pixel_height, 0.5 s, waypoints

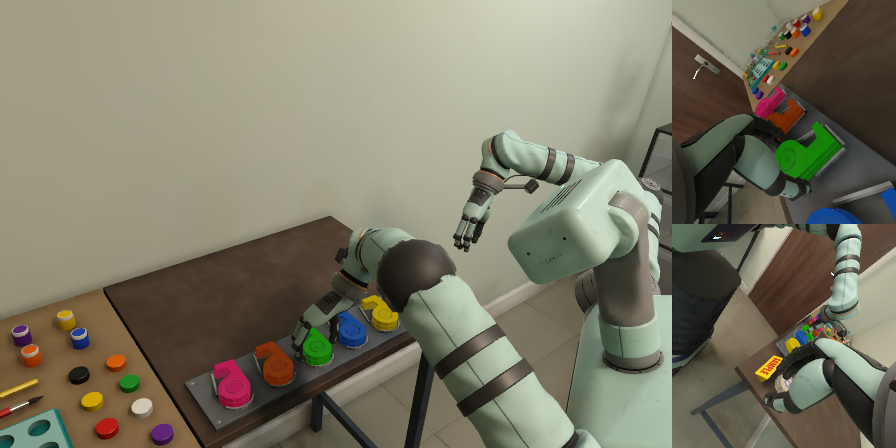R 316 567 959, 0 100 0, -68 0 -74, 30, tips 12 18 105, 18 61 105, 3 60 106. L 4 658 723, 0 100 0, 80 0 60, 57, tips 13 -4 104, 18 -74 105, 3 -74 105. Base. Camera 689, 3 49 87, 100 -6 0

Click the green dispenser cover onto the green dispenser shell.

R469241122500500500501t500499500i500500500m501501500 L315341041500500500491t500494500i499506500m500506500 B500500500
